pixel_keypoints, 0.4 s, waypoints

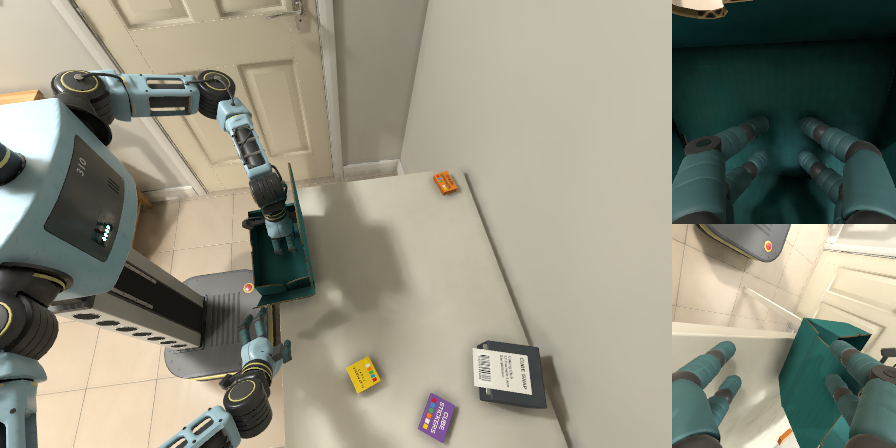R -156 249 760, -5 -25 97, -51 -83 -24, 85, tips 19 -52 131, 19 50 131, -19 49 131, -19 -51 131. L -139 55 934, 9 60 79, -16 -78 61, 26, tips 19 21 131, 19 -22 131, -19 -22 131, -19 22 131. Base. Camera 1659, -6 -48 -88

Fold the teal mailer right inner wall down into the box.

R439641537448620530434574527t500508500i500490500m500492500r500508500 L442490512451517512452541507t500507502i500500500m500500500r500505501 B500500500
